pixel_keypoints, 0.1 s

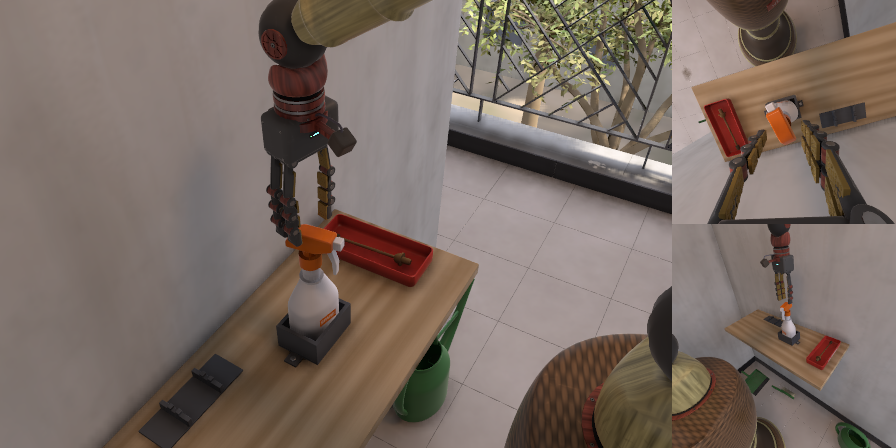R -41 -11 923, 2 75 66, -72 47 -51, 56. Base. Camera 1715, -2 -76 -65

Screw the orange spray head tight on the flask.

R466383501478463509461513492 B500500500
